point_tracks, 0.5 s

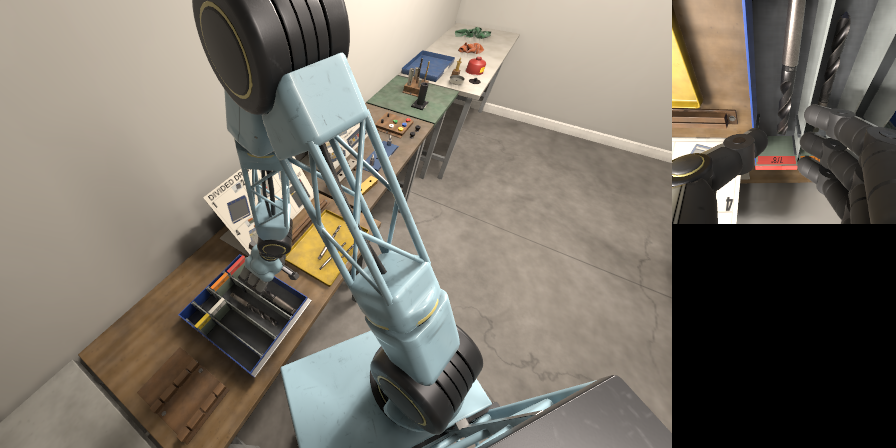R -237 164 905, -33 50 80, -51 62 -59, 33, tips 0 -29 176, 30 29 178, 0 27 178, -30 27 178. Camera 942, 0 -63 -78
0: (266.4, 259.0, 0.809)
1: (266.9, 267.9, 0.921)
2: (256.0, 279.7, 0.890)
3: (0.000, -0.029, 0.176)
4: (0.030, 0.029, 0.178)
5: (0.000, 0.027, 0.178)
6: (-0.030, 0.027, 0.178)

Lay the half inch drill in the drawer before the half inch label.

0: (265.9, 257.9, 0.804)
1: (266.6, 267.0, 0.916)
2: (255.4, 279.1, 0.885)
3: (0.000, -0.030, 0.177)
4: (0.030, 0.030, 0.179)
5: (0.000, 0.029, 0.178)
6: (-0.030, 0.029, 0.179)
